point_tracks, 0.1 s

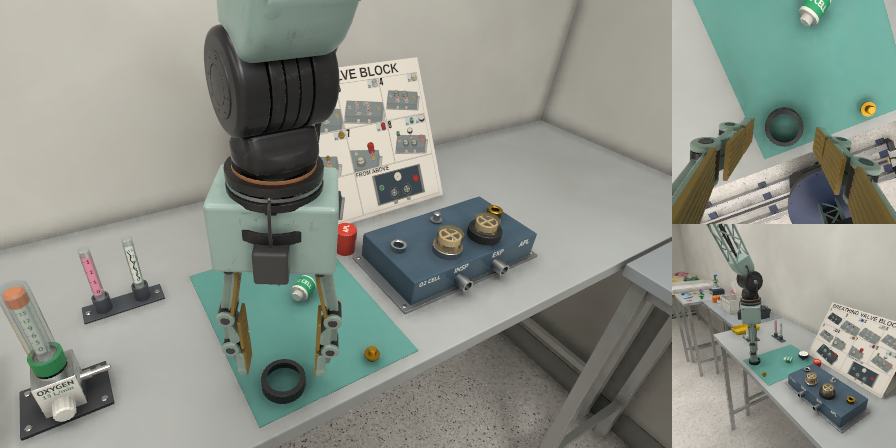R -66 159 556, -4 82 58, 100 3 3, 81. Base. Camera 512, 4 -82 -57
0: (278.2, 279.5, 0.487)
1: (240.3, 350.9, 0.554)
2: (321.9, 352.7, 0.557)
base: (0.000, 0.000, 0.000)

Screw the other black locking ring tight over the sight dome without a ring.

0: (278.8, 288.4, 0.495)
1: (241.3, 357.8, 0.562)
2: (321.8, 359.6, 0.565)
